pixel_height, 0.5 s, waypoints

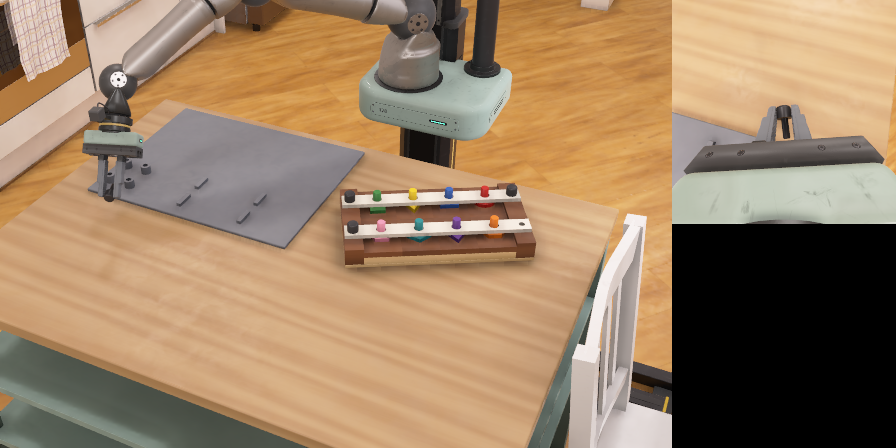R -474 1041 1500, -8 77 -63, -99 -1 11, 20. Camera 1098, -1 60 80, 100 1 0

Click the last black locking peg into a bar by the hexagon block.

R188186059501438497480
